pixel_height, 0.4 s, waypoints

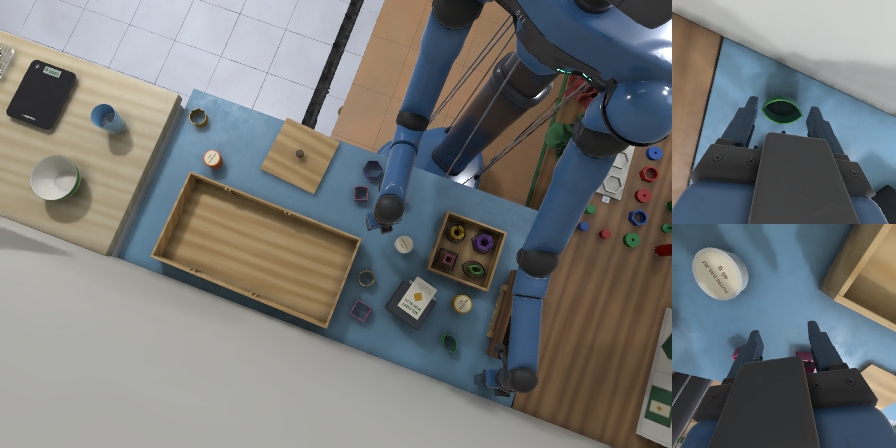R 145 1284 194, -1 100 -3, -97 -2 -23, 63. L 490 1334 -305, -3 97 -26, -99 0 13, 68. Base. Camera 1371, 0 99 15, 100 0 0

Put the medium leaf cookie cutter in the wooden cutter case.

R379223087500500499500 L487380028500500500460 B500500500
